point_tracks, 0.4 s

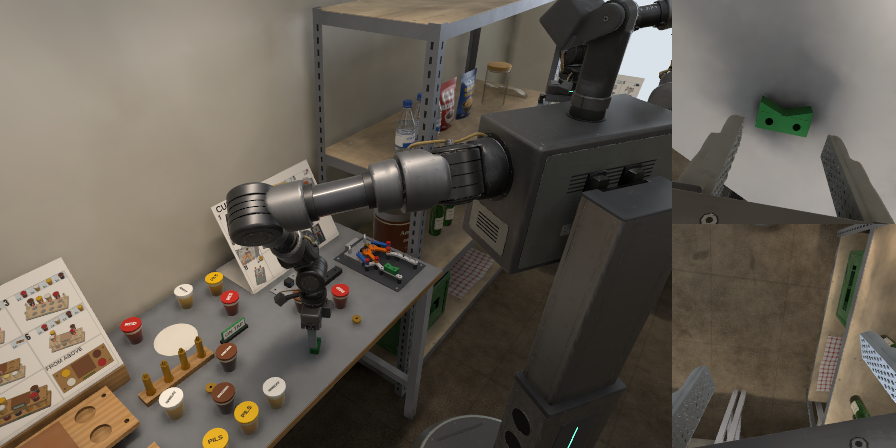R 643 -283 1328, 2 83 55, -94 -17 29, 110. L -55 293 1236, 2 83 56, 14 -55 82, 59. Base. Camera 983, -1 -83 -55
0: (569.5, 82.8, 1.262)
1: (583.2, 127.1, 1.309)
2: (534.3, 122.0, 1.347)
10: (312.5, 299.4, 1.169)
11: (317.0, 321.7, 1.269)
12: (311.7, 343.9, 1.203)
base: (0.000, 0.000, 0.000)

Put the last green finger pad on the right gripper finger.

0: (569.4, 82.8, 1.262)
1: (583.1, 127.2, 1.310)
2: (534.2, 122.1, 1.348)
10: (313.2, 309.1, 1.188)
11: (317.6, 330.4, 1.288)
12: (312.4, 352.7, 1.222)
